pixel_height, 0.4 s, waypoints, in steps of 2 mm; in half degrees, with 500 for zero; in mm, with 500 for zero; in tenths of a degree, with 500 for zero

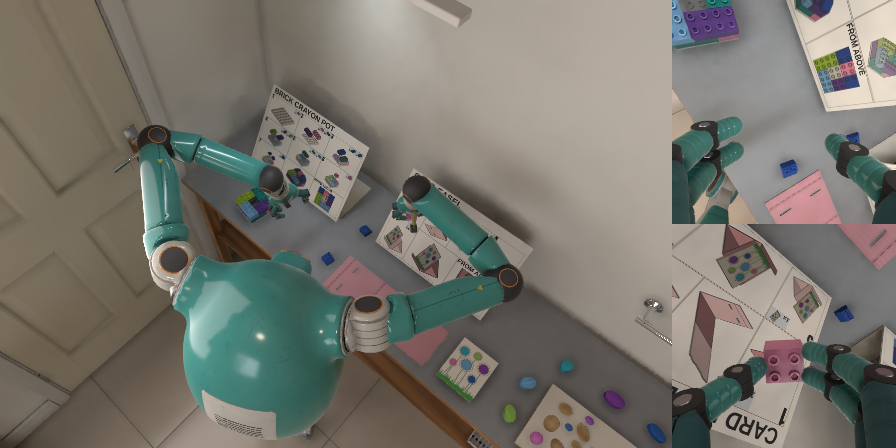R 244 1265 807, 10 95 30, -99 10 3, 27, tips 0 -22 145, 12 22 146, -12 22 147. L -109 1339 877, 19 95 25, 89 -28 35, 66, tips 0 43 146, 12 -41 146, -12 -41 146. Base. Camera 2281, 2 85 52, 100 -2 0

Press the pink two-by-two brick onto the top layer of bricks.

R410213508500500500485t500511497i500492498m500490497 L291205471500500500499t500500500i500500500m500499500 B499547565
